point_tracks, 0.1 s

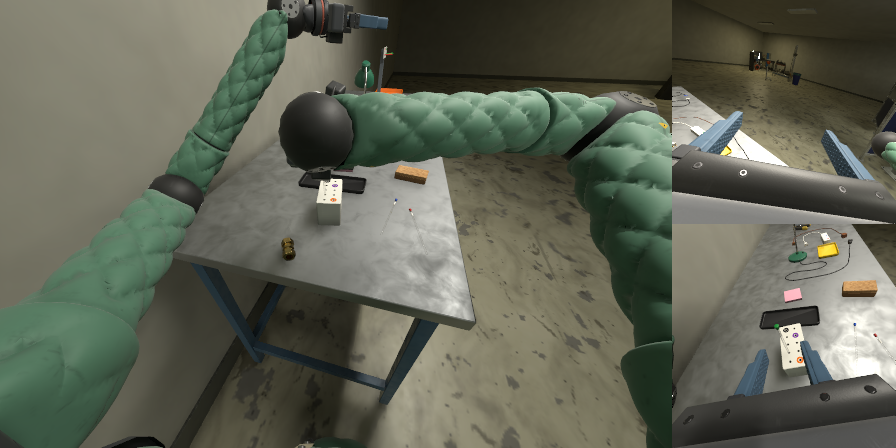R -24 -131 475, 0 -12 99, 100 4 1, 45. L 88 -504 562, 94 -16 29, 33 64 -69, 110. Camera 410, 0 -76 -65
0: (320.2, 149.3, 0.356)
1: (308.5, 160.3, 0.475)
2: (339.2, 161.6, 0.475)
10: (324.2, 16.7, 0.527)
11: (382.2, 22.6, 0.517)
12: (359.6, 21.6, 0.607)

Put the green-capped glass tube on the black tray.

0: (313.3, 154.4, 0.374)
1: (305.7, 166.2, 0.494)
2: (335.2, 166.6, 0.492)
10: (324.0, 16.6, 0.527)
11: (382.0, 22.6, 0.517)
12: (359.4, 21.6, 0.607)
